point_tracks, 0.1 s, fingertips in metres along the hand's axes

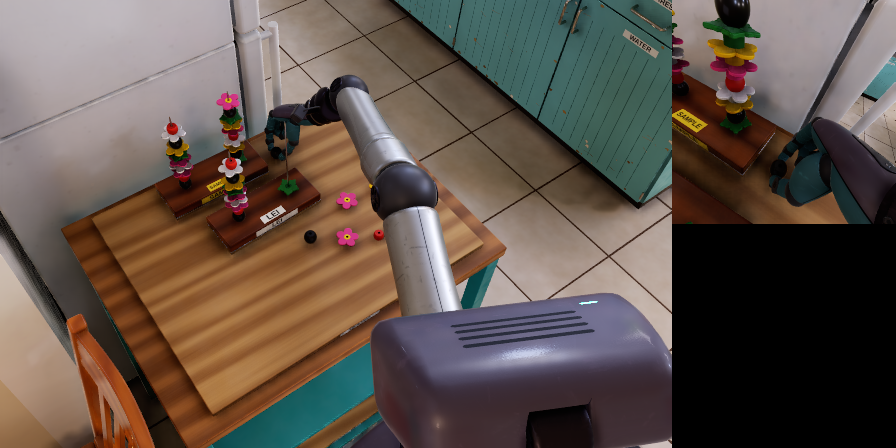R -129 -161 1481, -31 74 60, -71 -60 37, 11, tips 15 27 124, 15 61 125, 6 44 68, -10 40 60, -21 40 55. Base. Camera 1141, 2 -59 -81
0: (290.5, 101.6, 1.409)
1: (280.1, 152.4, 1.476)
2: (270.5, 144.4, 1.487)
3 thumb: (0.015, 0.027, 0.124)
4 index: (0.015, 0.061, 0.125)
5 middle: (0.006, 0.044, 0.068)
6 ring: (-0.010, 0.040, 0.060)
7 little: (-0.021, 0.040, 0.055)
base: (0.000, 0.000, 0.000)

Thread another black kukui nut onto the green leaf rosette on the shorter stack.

0: (292.3, 94.7, 1.378)
1: (279.8, 145.5, 1.447)
2: (273.4, 140.2, 1.454)
3 thumb: (0.016, 0.036, 0.122)
4 index: (0.017, 0.052, 0.123)
5 middle: (0.006, 0.044, 0.066)
6 ring: (-0.010, 0.040, 0.058)
7 little: (-0.021, 0.040, 0.053)
